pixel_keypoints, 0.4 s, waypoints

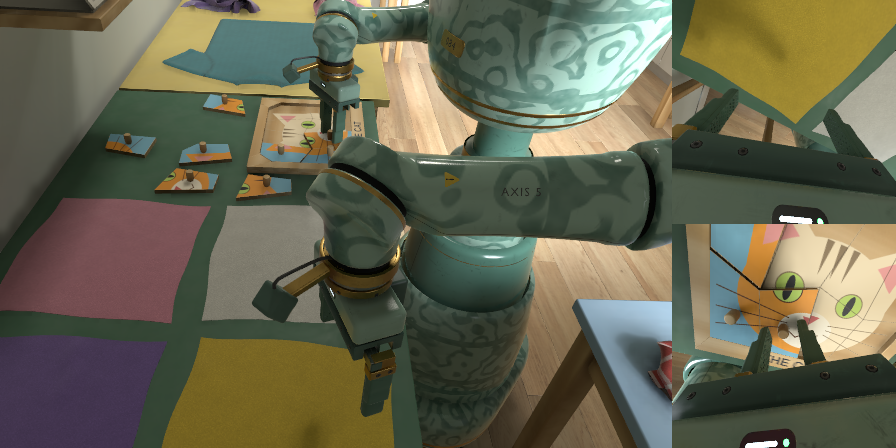R -9 -186 1014, -5 76 65, -52 -57 63, 34. L 14 136 526, -4 76 65, -35 -62 71, 110. Base. Camera 1307, 5 -76 -65

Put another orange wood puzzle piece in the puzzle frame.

R484253497489350495474330499 L521572500
